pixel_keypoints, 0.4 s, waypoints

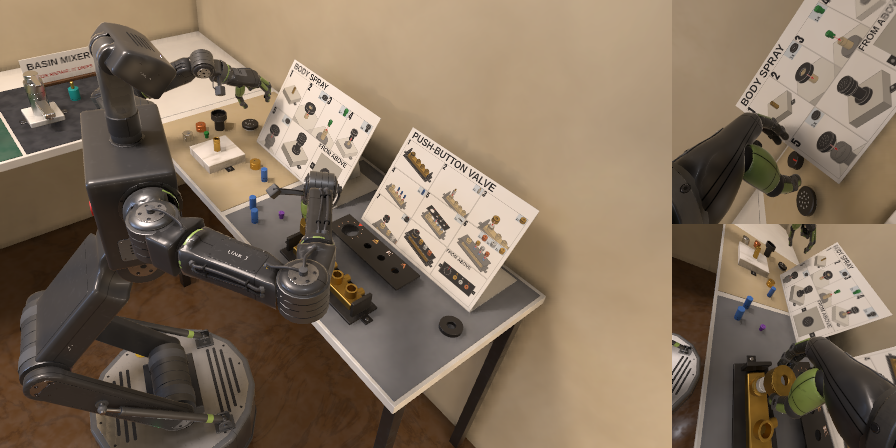R -68 -1 1363, -7 75 66, -7 -66 75, 41, tips 15 18 124, 24 73 125, 6 75 125, -10 43 56, -21 42 51. L -256 -392 1726, 14 49 86, -92 38 -7, 56, tips 15 -11 124, 24 -82 125, 6 -83 125, -10 -40 66, -22 -39 60. Base. Camera 1037, 8 -74 -66

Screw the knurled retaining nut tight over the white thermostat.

R473442502471507507471489498t501511498i500496499m500494498r500499500l500500500 L409274500407323499431308500t500500500i500500500m501500500r500500500l501500500 B500500500
